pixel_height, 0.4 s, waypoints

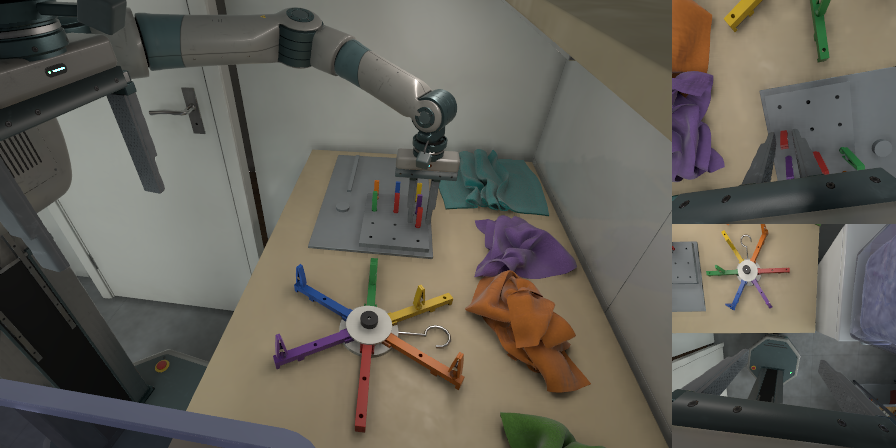R -252 234 322, 0 100 0, -32 0 -95, 128. L 184 542 711, 0 100 0, -98 0 19, 30. Base. Camera 592, -2 62 79, 100 3 0

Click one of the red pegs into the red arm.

R107214358500500500500 L419216050500500500470 B500500500
